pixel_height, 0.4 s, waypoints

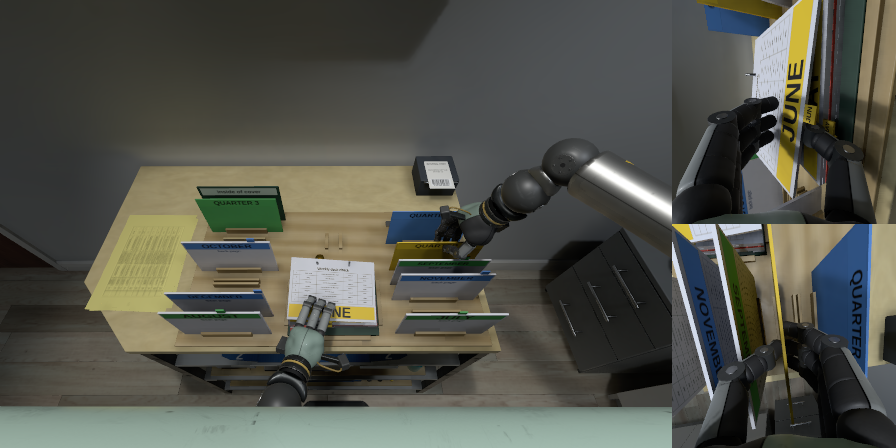R 265 645 391, -29 95 11, 4 -11 99, 0, tips 0 -8 144, 23 6 146, 0 6 146, -23 6 146. L -35 717 254, 27 41 87, -12 91 -39, 20, tips 0 21 144, 23 -15 146, 0 -16 146, -23 -19 146. Base. Head 0 55. Camera 793, 0 82 57, 100 0 0

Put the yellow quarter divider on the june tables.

R449236182503499502501t500529480i500484491m500482491r500484492 L320319073488500504502t500501500i500499500m500499500r500503500 B500500500
